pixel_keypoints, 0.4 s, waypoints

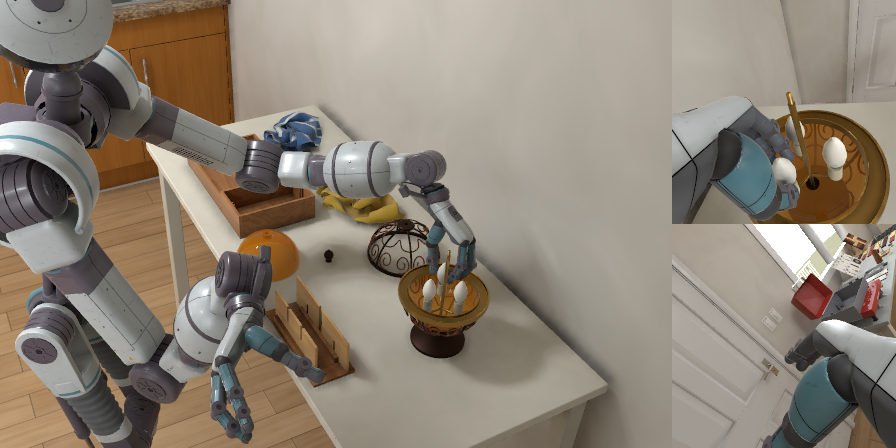R -83 260 1163, 68 62 -39, -70 41 -58, 119, tips 21 -14 152, 30 130 154, 6 130 155. L 259 113 1877, -18 91 38, -83 -35 44, 27, tips 22 -35 152, 34 -83 154, 9 -83 154. Base. Camera 1379, 2 -80 -59

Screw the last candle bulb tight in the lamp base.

R392677500477721499407796500 L607497501598568492614566506t500499500i500500500m500500500 B500500500
